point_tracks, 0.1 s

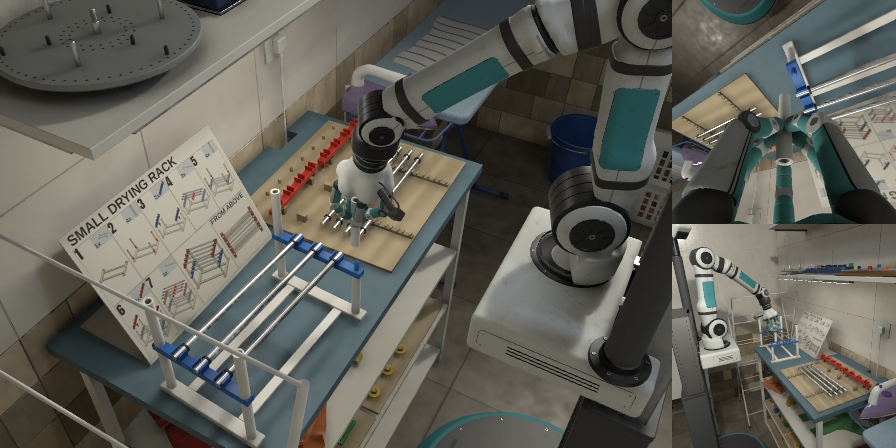R 37 -21 1241, -13 57 81, -90 -41 14, 12, tips 0 -14 146, 14 -5 146, 9 11 145, -8 11 145, -12 -4 146. Base. Camera 1921, 0 -75 -67
0: (365.8, 170.8, 1.143)
1: (362.8, 215.0, 1.238)
2: (347.3, 208.1, 1.243)
3: (0.000, -0.014, 0.146)
4: (0.014, -0.005, 0.146)
5: (0.009, 0.011, 0.145)
6: (-0.008, 0.011, 0.145)
7: (-0.012, -0.004, 0.146)
base: (0.000, 0.000, 0.000)

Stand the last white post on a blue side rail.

0: (367.0, 182.3, 1.118)
1: (361.4, 226.2, 1.213)
2: (351.4, 221.8, 1.216)
3: (0.000, 0.000, 0.137)
4: (-0.008, 0.002, 0.131)
5: (-0.003, -0.008, 0.131)
6: (0.002, -0.006, 0.133)
7: (0.009, 0.005, 0.131)
base: (0.000, 0.000, -0.001)
